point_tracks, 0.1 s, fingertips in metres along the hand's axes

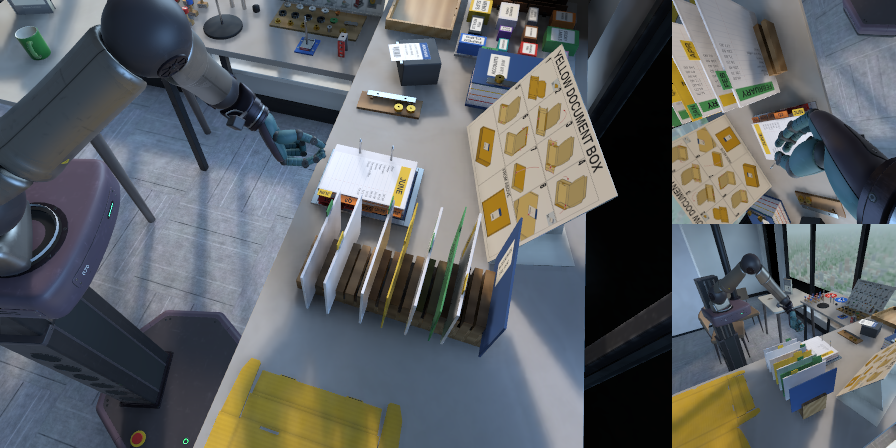R -35 -163 949, 99 1 14, -9 82 57, 4, tips 15 39 123, 23 58 125, 6 58 124, -10 40 66, -21 39 59. Base. Camera 882, -2 -54 -84
0: (262.5, 145.7, 0.932)
1: (319.1, 142.5, 0.942)
2: (318.3, 152.8, 0.956)
3 thumb: (0.015, 0.039, 0.123)
4 index: (0.023, 0.058, 0.125)
5 middle: (0.006, 0.058, 0.124)
6 ring: (-0.010, 0.040, 0.066)
7 little: (-0.021, 0.039, 0.059)
base: (0.000, 0.000, 0.000)

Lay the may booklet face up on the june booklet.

0: (270.3, 146.1, 0.854)
1: (328.6, 128.1, 0.869)
2: (330.0, 139.4, 0.881)
3 thumb: (0.015, 0.035, 0.124)
4 index: (0.023, 0.059, 0.125)
5 middle: (0.006, 0.059, 0.125)
6 ring: (-0.010, 0.040, 0.067)
7 little: (-0.021, 0.039, 0.060)
